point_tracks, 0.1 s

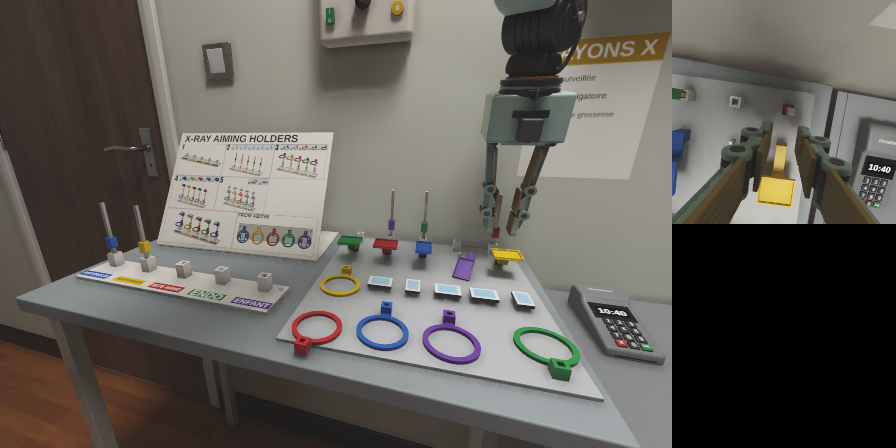R 334 -5 620, 5 90 43, 96 8 -26, 30. Camera 284, -1 -95 -31
0: (512.6, 161.8, 0.568)
1: (487.0, 219.5, 0.627)
2: (514.2, 221.3, 0.614)

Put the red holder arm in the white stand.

0: (510.1, 165.7, 0.583)
1: (485.4, 221.7, 0.642)
2: (511.8, 223.4, 0.629)
